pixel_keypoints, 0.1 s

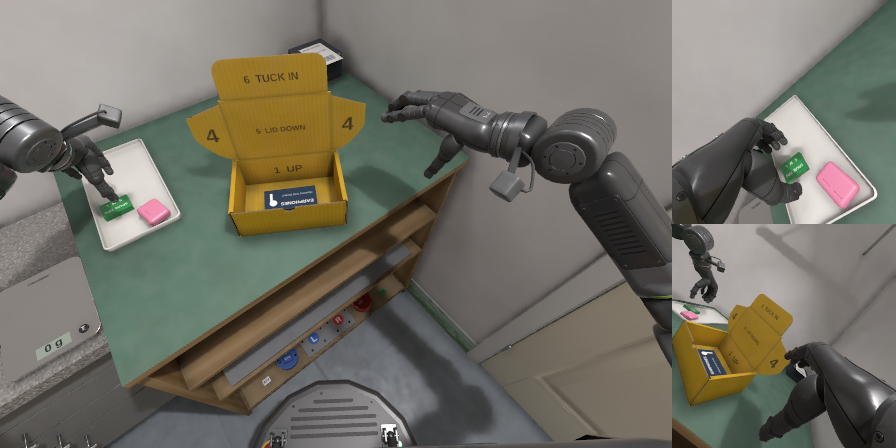R 124 -133 518, -42 16 89, -61 -78 -15, 96, tips 15 -12 123, 21 106 124, 4 106 125, -12 107 122, -28 104 102. L -434 -79 590, 0 56 83, 54 70 -47, 60, tips 15 -9 125, 21 -84 126, 4 -84 126, -13 -85 122, -27 -84 111. Base. Head -2 52. Camera 1365, -1 -58 -82

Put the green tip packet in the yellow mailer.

R629328500t500500500i500500500m500500500r500501499l500499501 L215361526268456517257419520t500500500i500499500m500500500r500500500l499497499 B500500500
